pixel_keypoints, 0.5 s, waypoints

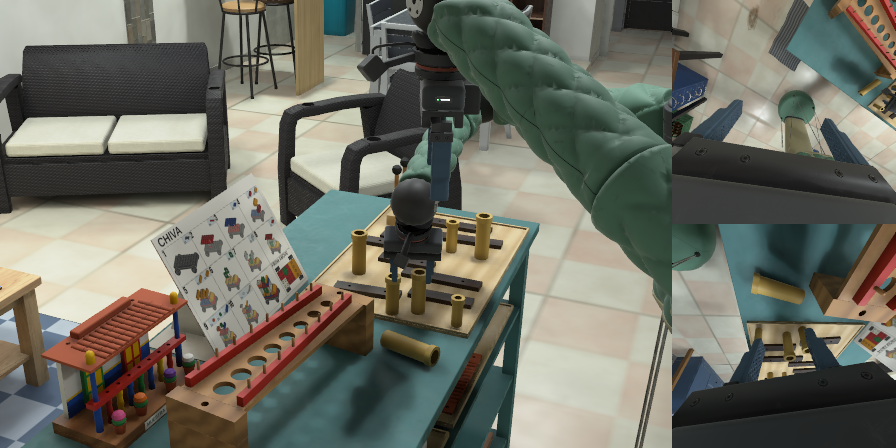R 153 105 1729, 4 70 71, -99 -5 10, 57. L 124 -63 1043, 0 91 41, 7 -41 91, 110. Base. Camera 1003, 0 -91 -41

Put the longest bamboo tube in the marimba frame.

R619586496614623513581635492 L604277500 B500500500
